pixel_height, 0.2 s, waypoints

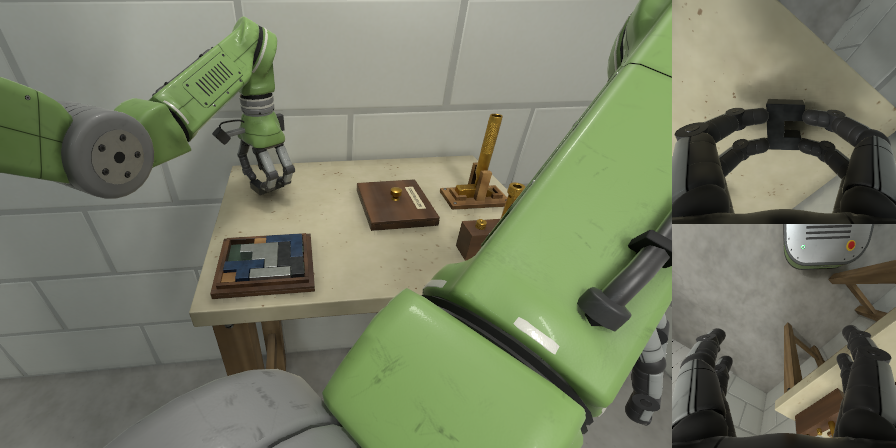R 195 276 203, 0 100 0, -76 0 65, 126, tips 18 -74 147, 18 74 147, -18 74 147, -18 -74 147. L -141 356 644, 0 100 0, -64 0 77, 33, tips 18 25 130, 18 -23 130, -18 -24 130, -18 25 131. Base. Camera 383, 0 58 81, 100 0 0

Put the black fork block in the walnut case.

R546340106500500500500 L272180044500526500485t500494498i500509496m500509496r500489496 B500500500
